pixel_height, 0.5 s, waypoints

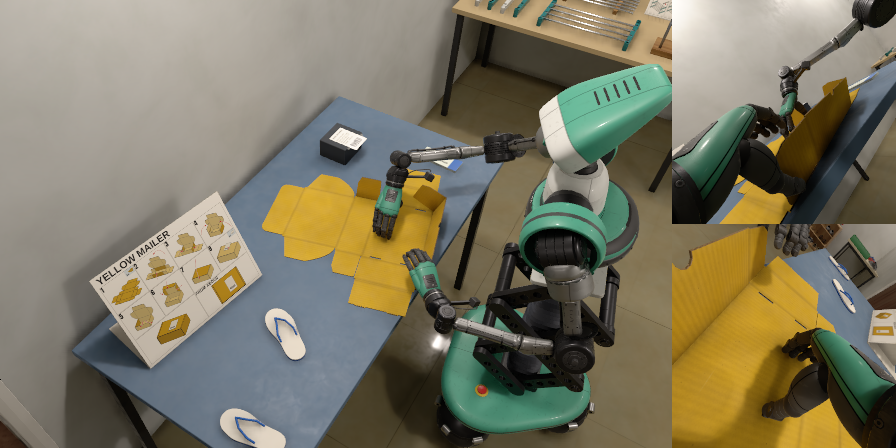R 184 1446 1302, -1 100 0, -33 -1 -95, 80, tips 15 -2 124, 21 93 126, 4 93 125, -12 95 122, -28 96 106. L 251 1403 1090, -20 67 72, 18 75 -64, 80, tips 15 0 124, 21 -94 125, 4 -95 125, -12 -95 122, -28 -95 107. Base. Camera 1462, 0 74 67, 100 0 0

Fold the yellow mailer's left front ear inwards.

R390227004501500499499t500502500i500501500m500500501r500500500 L400252068500534500500t500501500i500501501m500500500r500500500l500500500 B500500500
